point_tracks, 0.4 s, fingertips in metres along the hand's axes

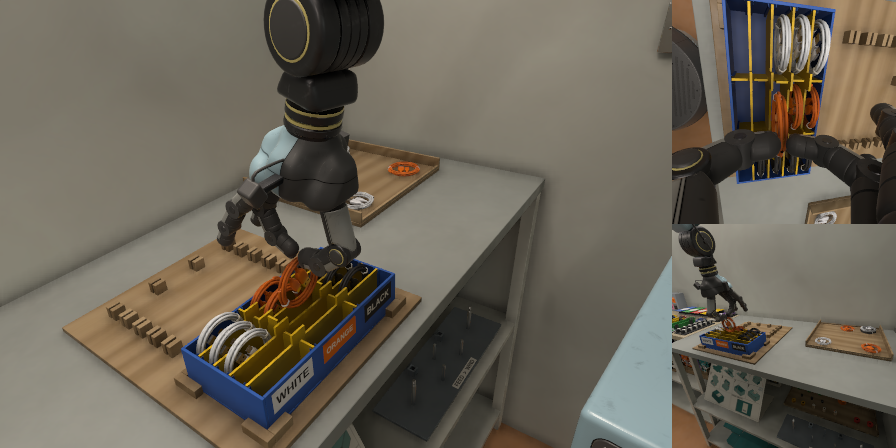R -48 41 598, -13 79 59, -79 -44 42, 4, tips 0 -15 158, 30 95 176, 0 12 160, -30 95 176. Base. Camera 1339, -5 -87 -49
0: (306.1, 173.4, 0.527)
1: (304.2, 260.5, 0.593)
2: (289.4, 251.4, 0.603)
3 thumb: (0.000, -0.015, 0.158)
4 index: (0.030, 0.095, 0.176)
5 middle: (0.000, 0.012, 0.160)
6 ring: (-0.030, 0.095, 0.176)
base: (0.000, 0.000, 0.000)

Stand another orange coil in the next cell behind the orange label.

0: (300.2, 175.3, 0.534)
1: (299.2, 261.1, 0.600)
2: (287.1, 253.8, 0.608)
3 thumb: (0.000, -0.008, 0.154)
5 middle: (0.000, 0.001, 0.153)
